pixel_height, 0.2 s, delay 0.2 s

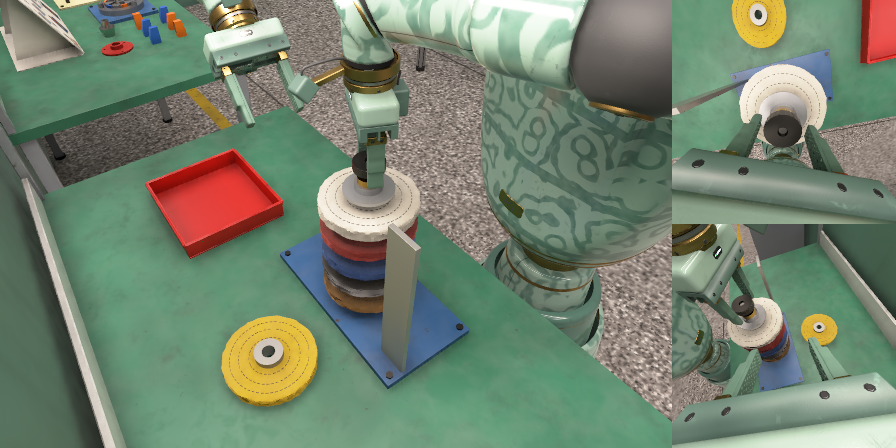R -103 351 598, 37 68 -64, -87 0 -50, 66. L 32 392 520, 1 100 0, -14 0 99, 61. Base. Camera 675, -2 70 72, 100 4 0

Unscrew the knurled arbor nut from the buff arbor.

R272110324 L369163283501611501500 B500500500
